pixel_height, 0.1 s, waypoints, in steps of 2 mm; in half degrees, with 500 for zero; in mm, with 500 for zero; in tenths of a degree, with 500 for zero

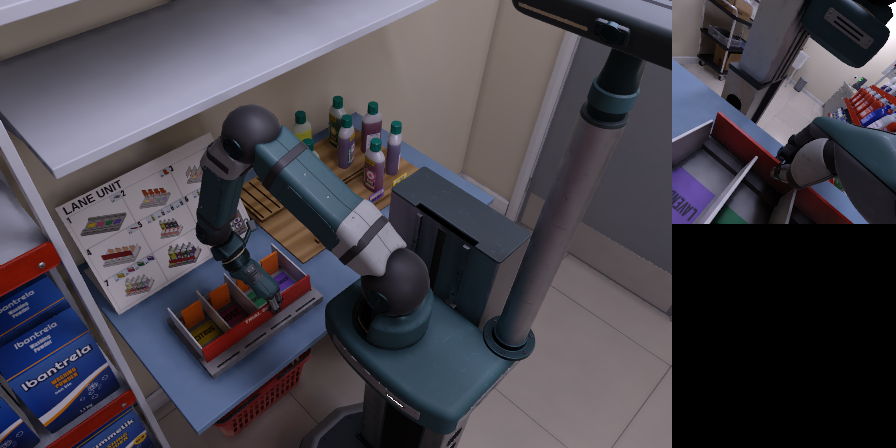R -145 1091 779, 12 99 8, 70 -3 -71, 0, tips 16 41 124, 21 55 125, 5 54 125. Base. Camera 2022, 1 72 69, 100 -1 0

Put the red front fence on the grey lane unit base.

R272305459499500501500t507540476i498473484m501480487 B500500500
